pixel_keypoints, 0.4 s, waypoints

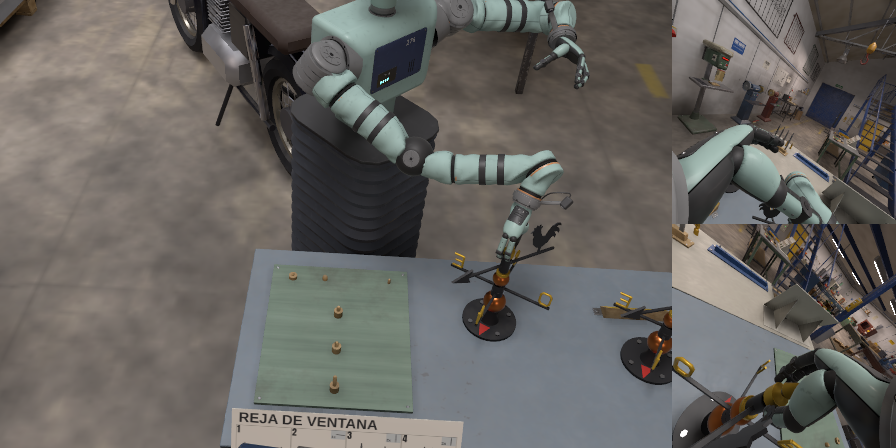R 399 64 1599, -4 73 68, -64 51 -58, 27, tips 12 19 104, 21 59 105, 5 58 104. L 500 -338 1563, -62 71 -34, -76 -44 47, 81, tips 13 10 103, 18 -89 104, 3 -89 105. Base. Camera 2124, 4 -73 -68

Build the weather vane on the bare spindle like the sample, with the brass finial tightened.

R681482500668528504672552496t500500501i499501501m500501501 L745227500699264500739287500 B501500499
